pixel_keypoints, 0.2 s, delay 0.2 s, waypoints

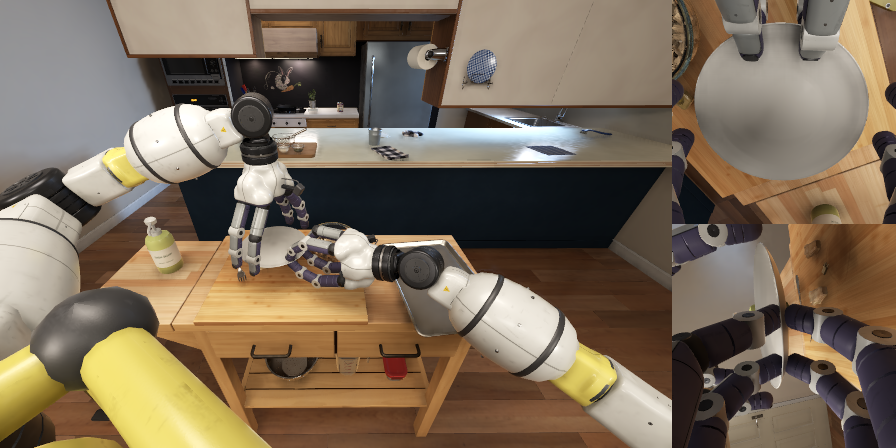R -103 87 723, -86 -2 51, 23 88 42, 0, tips 29 -10 233, 29 12 234, -29 12 234, -29 -11 234. L -180 45 736, 0 84 54, -45 48 -75, 202, tips 30 117 235, 29 -116 235, -29 -117 235, -29 117 235. Camera 602, 0 -84 -54

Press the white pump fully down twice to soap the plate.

R490551492453541492455549493t500535480i500450468m500449468r500549468 L402445477393539485437470484t500500500i500500500m500501500r500500500
